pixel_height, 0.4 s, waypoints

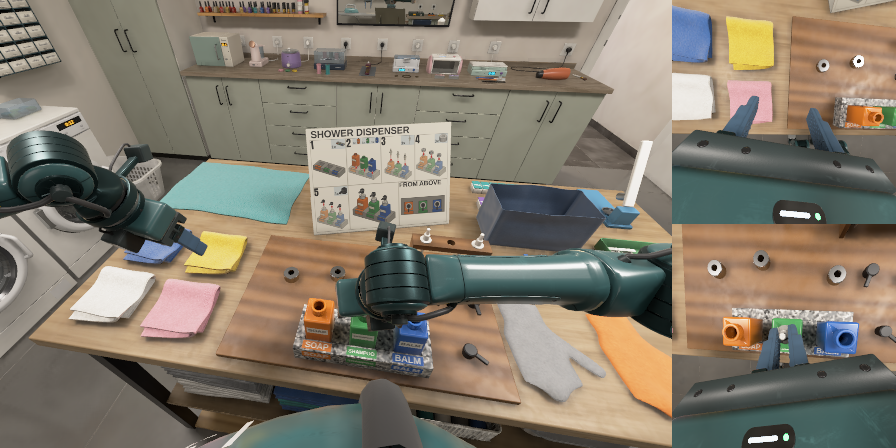R 53 422 268, -4 90 43, 99 0 10, 13. L -266 340 336, 13 91 39, 95 0 -31, 68. Base. Camera 579, 0 66 75, 100 0 0

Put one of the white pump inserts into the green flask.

R366304155500500500521
